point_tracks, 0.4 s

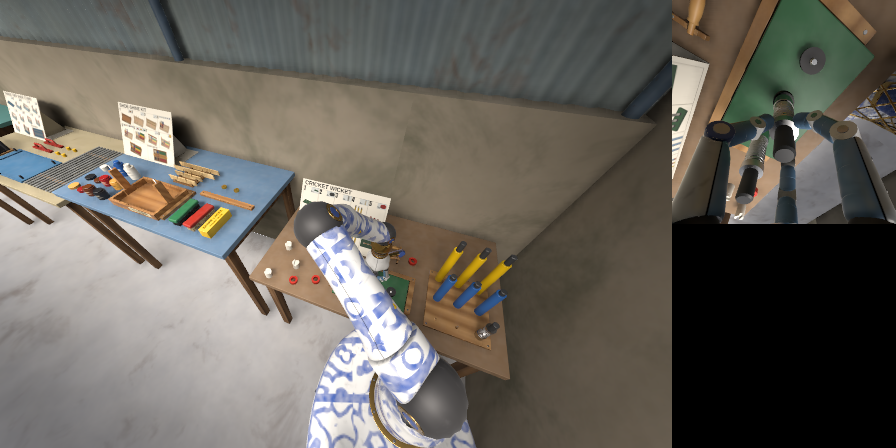R 153 198 889, 1 67 74, -30 71 -64, 27, tips 0 -21 146, 19 9 146, -16 16 146. Base. Camera 917, 0 -66 -75
0: (377.5, 256.0, 0.800)
1: (374.6, 268.0, 0.904)
2: (372.3, 278.1, 0.874)
3: (0.000, -0.021, 0.146)
4: (0.019, 0.009, 0.146)
5: (-0.016, 0.016, 0.146)
base: (0.000, 0.000, 0.000)

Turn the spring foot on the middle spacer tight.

0: (377.3, 255.8, 0.799)
1: (374.5, 267.6, 0.903)
2: (372.0, 278.1, 0.872)
3: (0.000, -0.022, 0.146)
4: (0.020, 0.009, 0.146)
5: (-0.017, 0.016, 0.146)
